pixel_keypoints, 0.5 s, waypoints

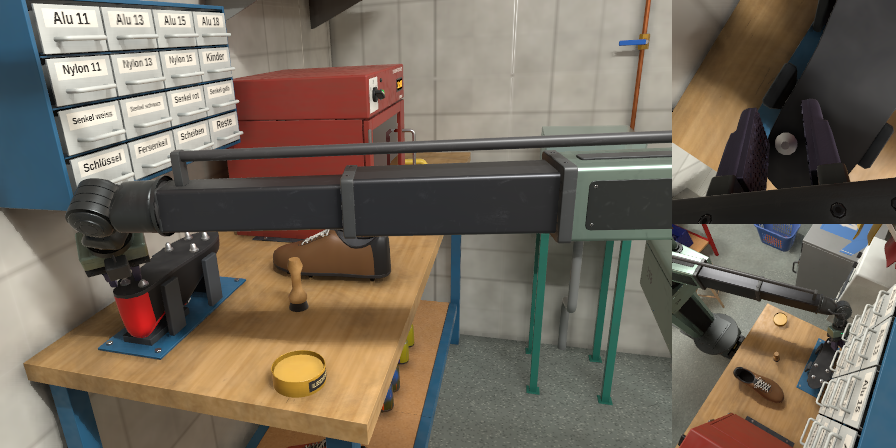R -359 80 870, -14 56 82, 92 -24 32, 28. Base. Camera 474, -6 -94 -34

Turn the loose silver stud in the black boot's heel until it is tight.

R298502522272579484298560507 B500500500
